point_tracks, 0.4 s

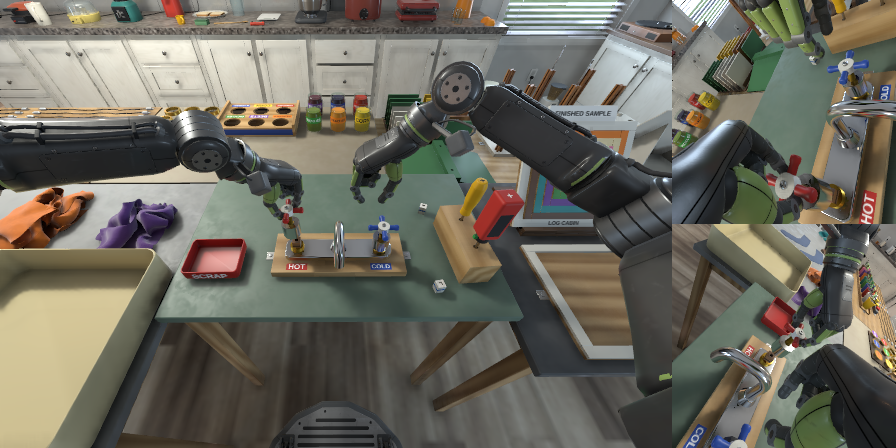R 70 -52 510, 0 67 74, -100 -1 1, 13, tips 16 28 123, 16 67 125, 6 43 74, -10 40 65, -21 39 59. L -102 -30 548, 0 67 74, -70 53 -48, 11, tips 15 -28 124, 15 -64 125, 7 -45 63, -10 -43 56, -22 -41 51. Base. Head 0 48. Camera 1390, 0 -67 -75
0: (378.8, 141.2, 0.421)
1: (379.4, 196.7, 0.510)
2: (362.7, 196.5, 0.510)
3: (0.016, 0.028, 0.123)
4: (0.016, 0.067, 0.125)
5: (0.006, 0.043, 0.074)
6: (-0.010, 0.040, 0.065)
7: (-0.021, 0.039, 0.059)
10: (277.2, 160.3, 0.459)
11: (280.6, 212.4, 0.541)
12: (292.3, 204.9, 0.556)
13: (0.015, -0.028, 0.124)
14: (0.015, -0.064, 0.125)
15: (0.007, -0.045, 0.063)
16: (-0.010, -0.043, 0.056)
17: (-0.022, -0.041, 0.051)
base: (0.000, 0.000, 0.000)
head: (-0.002, 0.839)

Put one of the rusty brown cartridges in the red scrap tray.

0: (321.3, 150.0, 0.438)
1: (334.0, 202.2, 0.527)
2: (314.1, 202.1, 0.527)
3: (0.014, 0.022, 0.124)
4: (0.015, 0.071, 0.126)
5: (0.006, 0.043, 0.075)
6: (-0.010, 0.040, 0.066)
7: (-0.021, 0.039, 0.060)
10: (247.2, 143.4, 0.490)
11: (256.9, 194.0, 0.574)
12: (264.4, 189.7, 0.584)
13: (0.016, -0.046, 0.119)
14: (0.018, -0.046, 0.119)
16: (-0.011, -0.042, 0.056)
